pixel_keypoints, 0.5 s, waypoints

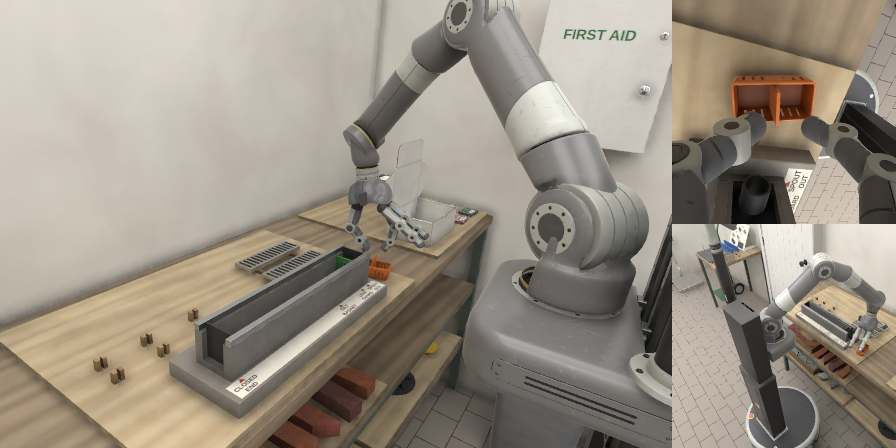R 103 51 1149, 12 95 28, 93 -1 -37, 29, tips 0 -27 176, 30 125 157, 0 25 178, -30 124 157. Base. Camera 542, 7 -94 -35

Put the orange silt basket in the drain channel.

R533466503530532502545532504t500505500i500500500m500496500r500500500 B500500500
